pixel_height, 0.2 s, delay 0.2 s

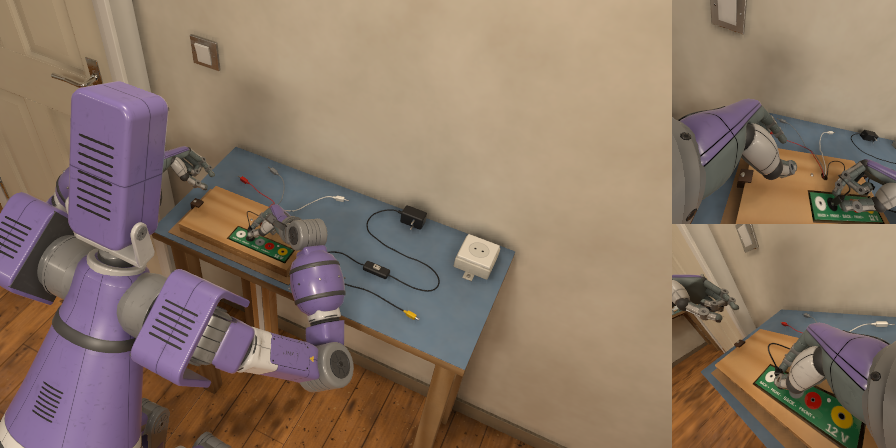R -167 1140 1073, -73 68 9, 13 0 99, 0, tips 15 38 124, 16 59 125, 6 45 63, -10 43 56. L -286 1055 1167, 75 64 -17, -21 0 -98, 19, tips 15 -23 124, 15 -70 126, 6 -44 74, -10 -41 66. Base. Camera 1202, 2 72 70, 100 -3 0

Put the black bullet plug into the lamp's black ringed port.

R252231056500500500500t502516494i502485495m500500500r500499500 L205178146500500500501t500500501i500500500m500500500r500500500 B500500500
